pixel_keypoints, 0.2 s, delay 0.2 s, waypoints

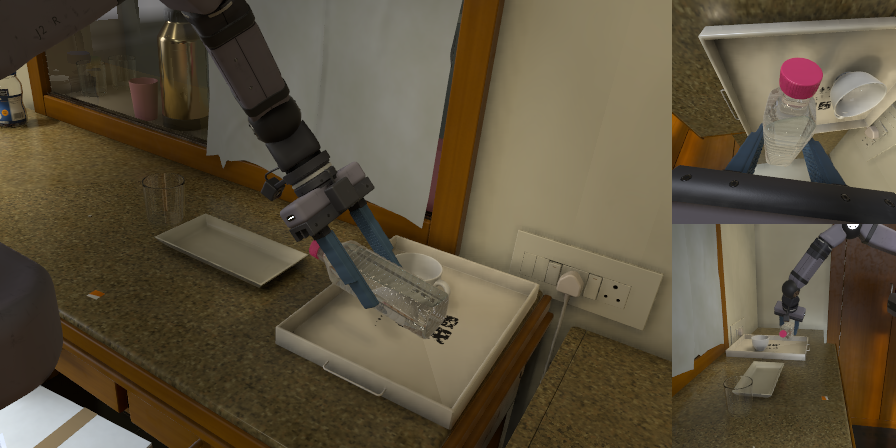R 65 86 823, 54 83 13, 64 -50 58, 55. Camera 550, 6 -89 -45

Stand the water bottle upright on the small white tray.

R483457497512581531545539504
